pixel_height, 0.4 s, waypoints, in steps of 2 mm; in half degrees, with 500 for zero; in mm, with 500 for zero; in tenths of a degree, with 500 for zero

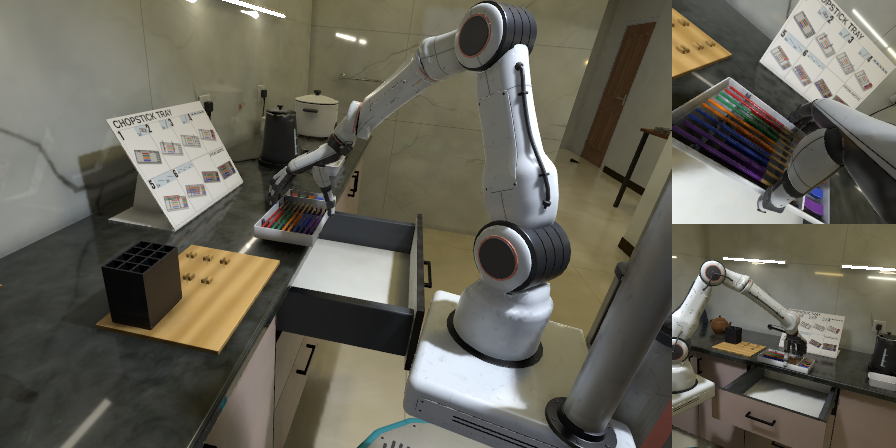R -56 419 1010, 0 100 0, -98 0 17, 136, tips 22 -12 176, 30 157 171, 6 157 172, -18 156 170, -40 151 143. Base. Camera 1309, 4 42 91, 100 -9 0

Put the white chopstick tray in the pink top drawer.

R326206447500501500496t499525504i500488504m500494501r501495502l500500500 B500500500
